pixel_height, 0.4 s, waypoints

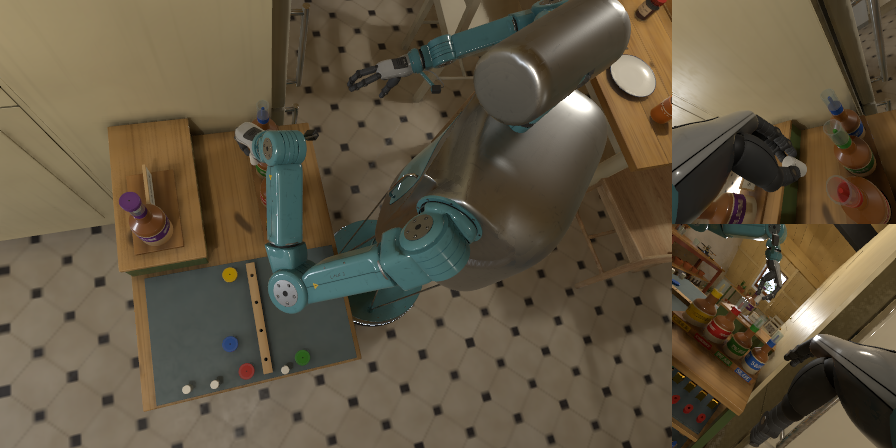R 241 982 720, -46 88 -11, -86 -48 -19, 96, tips 15 -12 123, 21 106 124, 4 106 125. L -59 907 460, 0 100 1, 74 1 -68, 13, tips 16 -30 124, 24 -56 125, 7 -60 125. Base. Camera 1194, 14 94 30, 99 -15 0

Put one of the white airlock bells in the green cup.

R367090212500500500500t500500500i500500500m500500500 L268123298500509500487t501490497i499505498m499504498 B500500500
